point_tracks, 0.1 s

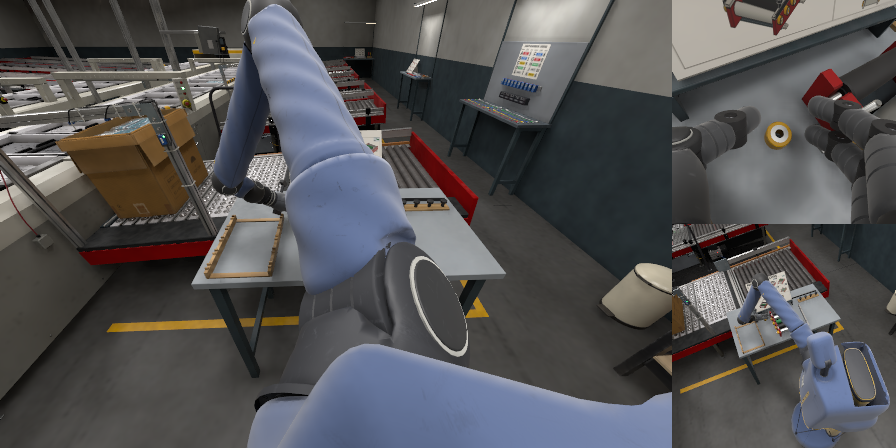R -139 -57 1051, 54 20 82, 80 17 -57, 44, tips 0 -34 177, 15 32 178, -15 32 178. Base. Head -74 37. Camera 653, 0 -80 -60
0: (282.2, 202.1, 0.953)
1: (297.1, 208.5, 1.069)
2: (307.9, 210.6, 1.032)
3: (0.000, -0.034, 0.177)
4: (0.015, 0.032, 0.178)
5: (-0.015, 0.032, 0.178)
base: (0.000, 0.000, 0.000)
head: (-1.288, 0.640)

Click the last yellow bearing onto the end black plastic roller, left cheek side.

0: (283.0, 203.7, 0.957)
1: (297.4, 210.0, 1.074)
2: (308.5, 211.4, 1.038)
head: (-1.287, 0.640)
